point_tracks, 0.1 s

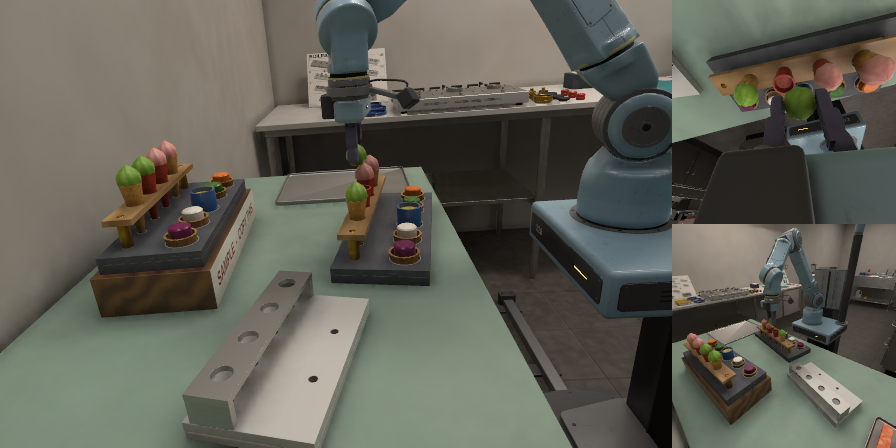R 28 -112 740, 8 93 37, 19 -38 91, 31. Base. Camera 1186, -8 -93 -37
0: (347.5, 74.5, 0.695)
1: (349.9, 156.9, 0.716)
2: (354.8, 149.3, 0.763)
base: (0.000, 0.000, 0.000)

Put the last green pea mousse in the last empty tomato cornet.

0: (351.2, 88.5, 0.686)
1: (354.3, 171.3, 0.708)
2: (358.8, 163.3, 0.752)
